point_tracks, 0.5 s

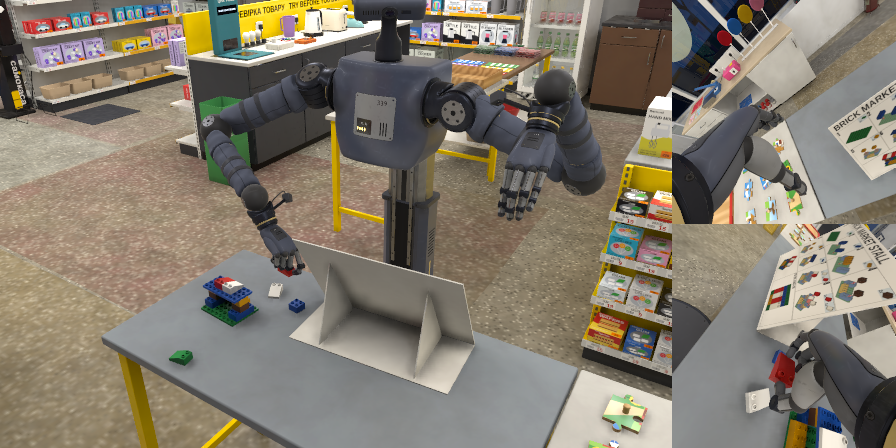R -135 131 1567, -1 89 45, 73 32 -61, 26, tips 17 19 107, 17 76 108, 6 45 63, -10 42 56, -22 42 51. L 346 -45 1098, 2 89 45, 57 -38 73, 96, tips 15 12 123, 21 -106 124, 4 -106 125, -13 -107 122, -28 -104 102. Base. Camera 907, -2 -89 -45
0: (284.8, 232.1, 1.513)
1: (280.3, 267.8, 1.581)
2: (291.7, 274.0, 1.552)
3: (0.017, 0.019, 0.107)
4: (0.017, 0.076, 0.108)
5: (0.006, 0.045, 0.063)
6: (-0.010, 0.042, 0.056)
7: (-0.022, 0.042, 0.051)
10: (522.5, 139.7, 1.043)
11: (524.3, 189.2, 1.140)
12: (503.9, 210.5, 1.056)
13: (0.015, 0.012, 0.123)
14: (0.021, -0.106, 0.124)
15: (0.004, -0.106, 0.125)
16: (-0.013, -0.107, 0.122)
17: (-0.028, -0.104, 0.102)
base: (0.000, 0.000, 0.000)

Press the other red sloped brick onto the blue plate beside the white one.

0: (274.0, 232.1, 1.492)
1: (269.7, 270.6, 1.549)
2: (280.1, 273.0, 1.538)
3: (0.017, 0.031, 0.103)
4: (0.019, 0.062, 0.103)
7: (-0.021, 0.041, 0.052)
10: (522.7, 139.8, 1.043)
11: (524.5, 189.2, 1.140)
12: (504.1, 210.5, 1.056)
